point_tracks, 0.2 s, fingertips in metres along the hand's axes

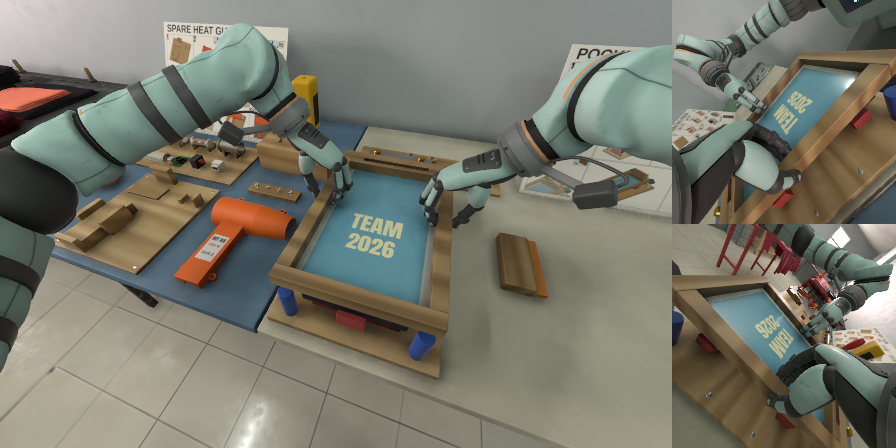R 162 -6 378, 3 68 73, -94 -23 25, 15, tips 13 26 104, 19 53 105, 5 53 106. L -17 -49 425, 2 68 73, -94 -23 25, 15, tips 13 -26 104, 20 -54 106, 6 -54 105. Base. Head 4 32. Camera 1252, -2 -68 -73
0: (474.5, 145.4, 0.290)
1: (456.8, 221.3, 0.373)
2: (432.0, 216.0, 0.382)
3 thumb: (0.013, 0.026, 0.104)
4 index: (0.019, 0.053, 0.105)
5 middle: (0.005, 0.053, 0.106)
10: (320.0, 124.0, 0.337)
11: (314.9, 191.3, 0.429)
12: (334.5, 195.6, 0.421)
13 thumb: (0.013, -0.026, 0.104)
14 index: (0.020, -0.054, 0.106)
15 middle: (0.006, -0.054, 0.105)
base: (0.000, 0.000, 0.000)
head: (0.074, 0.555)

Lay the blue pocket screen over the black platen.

0: (474.7, 144.5, 0.291)
1: (451.7, 219.4, 0.376)
2: (437.5, 216.4, 0.381)
3 thumb: (0.014, 0.041, 0.100)
4 index: (0.019, 0.047, 0.103)
5 middle: (0.005, 0.045, 0.102)
10: (319.8, 124.0, 0.339)
11: (318.8, 191.9, 0.429)
12: (330.0, 194.4, 0.424)
13 thumb: (0.014, -0.041, 0.099)
14 index: (0.019, -0.045, 0.102)
15 middle: (0.006, -0.047, 0.103)
head: (0.077, 0.555)
